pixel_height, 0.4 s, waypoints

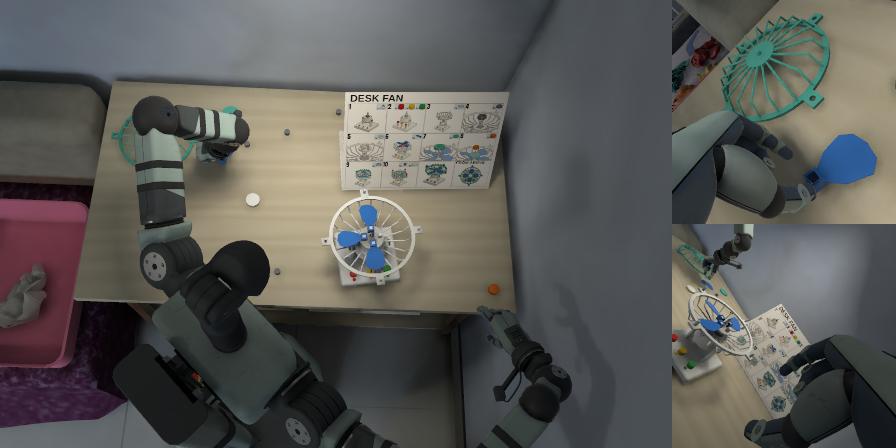R 383 1269 278, -16 92 35, -37 -39 85, 35, tips 12 7 104, 13 72 105, 6 37 62, -9 34 55. L -248 1529 800, 24 95 18, 97 -23 -12, 18, tips 12 -18 105, 13 -61 105, 6 -37 62, -8 -34 55. Base. Camera 1580, 5 93 37, 100 -5 0

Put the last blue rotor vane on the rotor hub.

R485323310500500500501t500500500m500500500r500500500 L221158021500499501492t500495500i500505500m500500500r500500500 B500500500
